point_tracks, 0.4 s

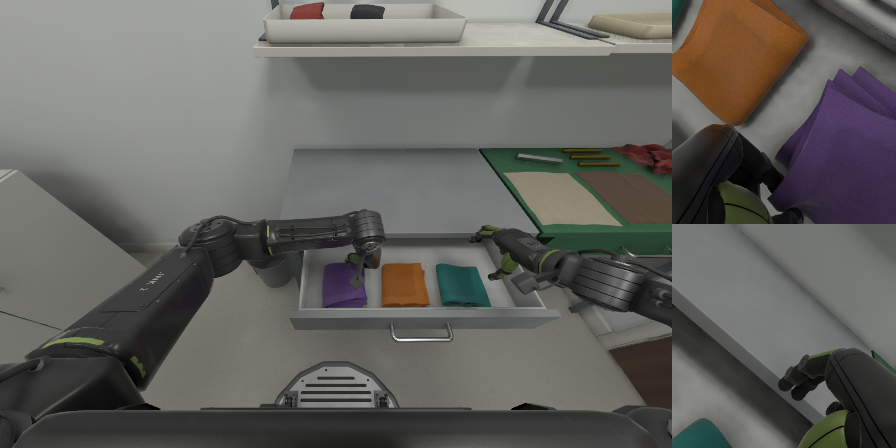R 366 82 552, -4 44 90, -14 -89 43, 80, tips 15 0 124, 24 94 125, 7 94 125, -10 40 66, -22 39 60. L 43 109 655, -53 22 82, -82 -39 -42, 0, tips 16 -40 123, 16 -57 124, 7 -45 63, -10 -43 56, -22 -42 51. Base. Head 0 50. Camera 1279, 0 -64 -76
0: (521.9, 237.9, 0.444)
1: (492.4, 276.3, 0.530)
2: (475.3, 237.6, 0.573)
3: (0.015, 0.000, 0.124)
4: (0.024, 0.094, 0.125)
5: (0.007, 0.094, 0.125)
6: (-0.010, 0.040, 0.066)
7: (-0.022, 0.039, 0.060)
10: (377.8, 256.3, 0.556)
11: (347.0, 259.2, 0.651)
12: (352.4, 261.4, 0.659)
13: (0.016, -0.040, 0.123)
14: (0.016, -0.057, 0.124)
15: (0.007, -0.045, 0.063)
16: (-0.010, -0.043, 0.056)
17: (-0.022, -0.042, 0.051)
base: (0.000, 0.000, 0.000)
head: (0.000, 0.870)

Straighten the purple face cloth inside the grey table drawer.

0: (521.9, 237.9, 0.443)
1: (492.4, 276.3, 0.530)
2: (475.3, 237.6, 0.573)
3: (0.015, -0.001, 0.124)
4: (0.024, 0.095, 0.125)
7: (-0.021, 0.039, 0.060)
10: (381.8, 260.4, 0.556)
11: (351.2, 261.5, 0.653)
12: (356.5, 264.0, 0.661)
13: (0.016, -0.049, 0.120)
14: (0.018, -0.046, 0.120)
16: (-0.010, -0.044, 0.055)
17: (-0.021, -0.041, 0.052)
